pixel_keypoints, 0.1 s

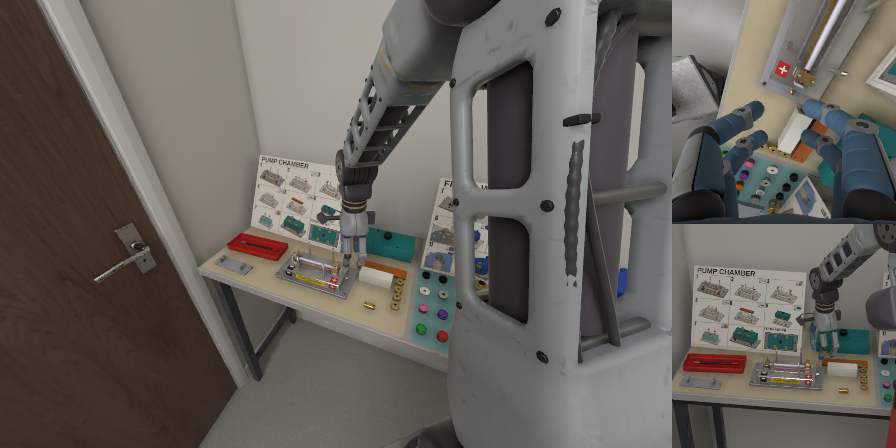R 43 86 626, 0 84 55, -7 -55 83, 40, tips 19 -28 147, 18 28 147, -18 27 146, -18 -27 146. Base. Head -18 33. Camera 541, 0 -84 -54

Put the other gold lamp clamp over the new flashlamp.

R526497468529561481518544463t500499500i500500500m500500500r500500500 B500500500 E501500
